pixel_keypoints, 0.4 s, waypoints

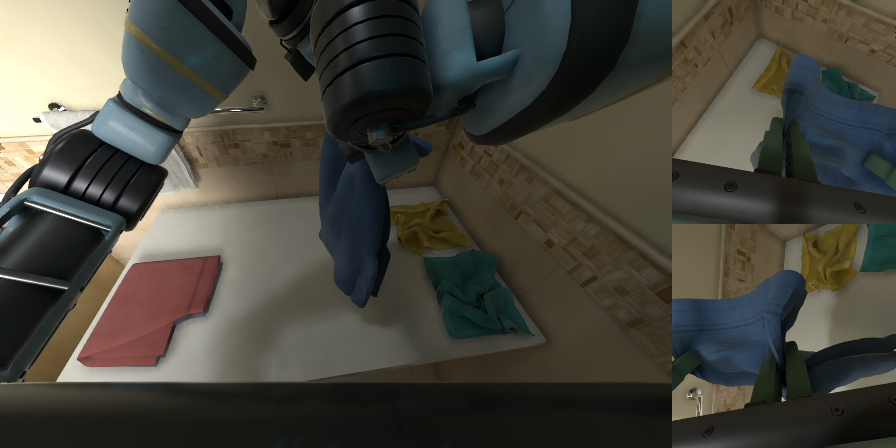R 70 -110 349, 23 -5 97, 40 91 -5, 6. L 24 -231 395, 56 29 78, 42 71 -57, 6. Base. Head 0 46. Camera 1415, 0 -70 -72

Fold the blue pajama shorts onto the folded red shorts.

R540349504541384502546403503 L468207502517309498509300505 B500500500 E500500
